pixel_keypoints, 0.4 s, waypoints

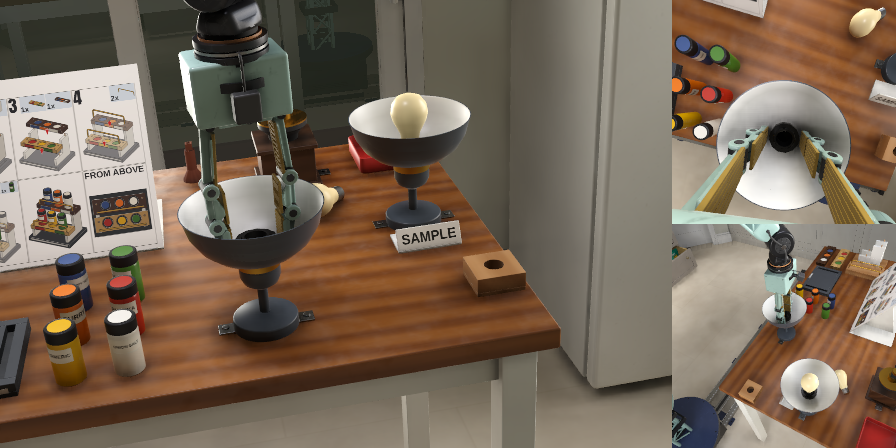R -106 8 1242, 7 89 45, 95 -20 24, 63. Camera 703, -7 -89 -45

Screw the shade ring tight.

R408381500398522492438494508
